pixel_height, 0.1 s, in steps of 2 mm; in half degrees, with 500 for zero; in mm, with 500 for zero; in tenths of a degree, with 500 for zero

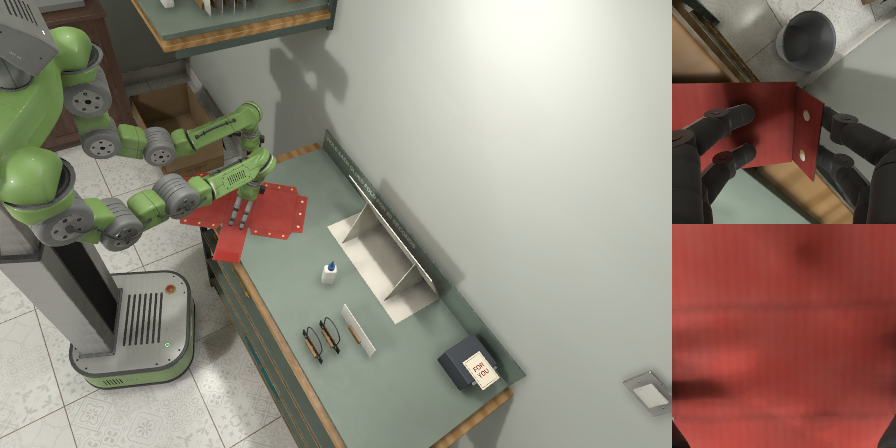R -148 1290 961, -28 96 2, 8 0 100, 126, tips 18 -101 127, 18 102 128, -18 103 128, -18 -103 128. L -132 1262 1184, 2 98 22, 8 -22 97, 48, tips 18 32 146, 18 -32 146, -18 -32 146, -18 32 146. Base. Camera 2108, 12 81 57, 99 -15 0

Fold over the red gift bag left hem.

R239205406500500502500t500500500i500500500m500498502r500504503 L251156423504500501499t500499500i500500500m500500500r500501500 B500500500
